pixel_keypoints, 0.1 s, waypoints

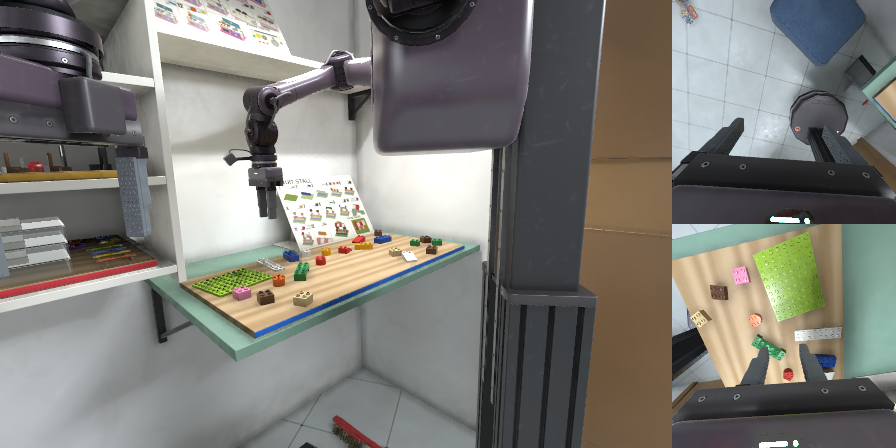R -181 -28 868, 4 98 18, -61 -12 78, 42. L -203 11 257, 4 98 18, 19 -18 97, 110. Base. Camera 308, -4 -98 -17

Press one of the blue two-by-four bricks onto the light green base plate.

R433426540438494535435489543 L215278498306498498143556497 B500500500
